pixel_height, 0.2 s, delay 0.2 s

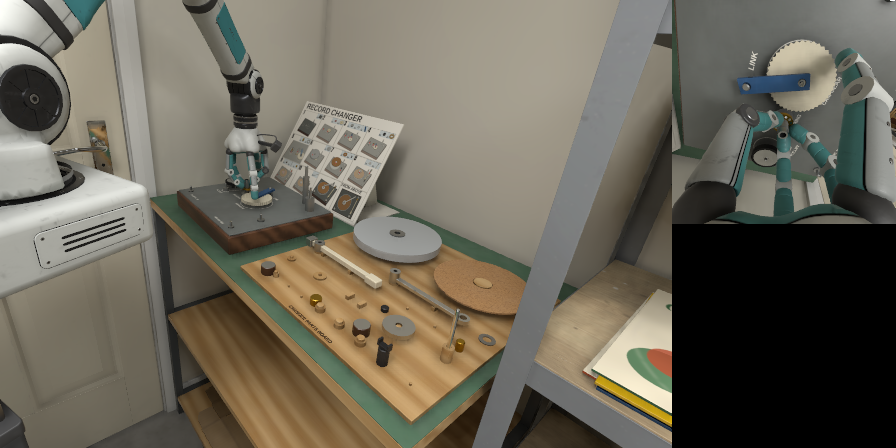R -213 348 996, 0 100 0, -99 0 -11, 13, tips 0 -15 145, 89 -29 145, 9 11 144, -9 11 144, -89 -29 146. Base. Camera 436, 3 41 91, 100 -8 0

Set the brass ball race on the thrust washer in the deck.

R244183085500500500487t500506497i500500500m497496498r502497499l500500500 B500500500
